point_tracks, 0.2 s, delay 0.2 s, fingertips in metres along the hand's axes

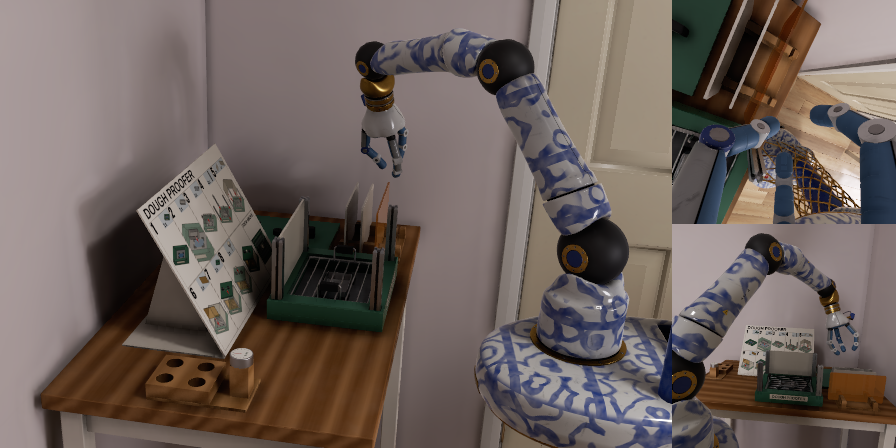R 115 -133 1816, 16 76 63, 97 -1 -24, 40, tips 0 -13 146, 31 18 146, -31 18 147. Base. Camera 767, 4 -93 -36
0: (381.1, 115.2, 1.740)
1: (374.3, 162.1, 1.823)
2: (401.7, 161.4, 1.809)
3 thumb: (0.000, -0.013, 0.146)
4 index: (0.031, 0.018, 0.146)
5 middle: (-0.031, 0.018, 0.147)
base: (0.000, 0.000, 0.000)

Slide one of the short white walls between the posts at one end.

0: (380.7, 115.3, 1.741)
1: (374.0, 162.2, 1.824)
2: (401.4, 161.5, 1.810)
3 thumb: (0.000, -0.014, 0.146)
base: (0.042, -0.041, 0.000)
